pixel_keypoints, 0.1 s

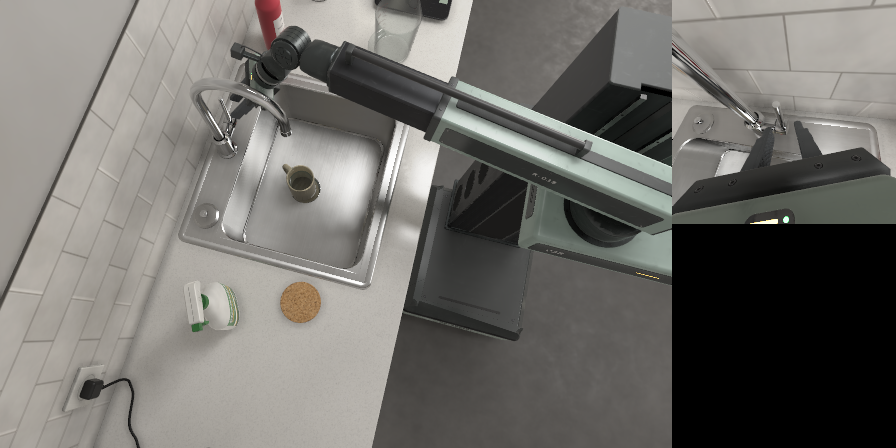R -246 -292 1058, -61 25 75, -9 -97 25, 36. Camera 1979, -1 -24 -97

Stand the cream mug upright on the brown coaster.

R446290500422347498421301505
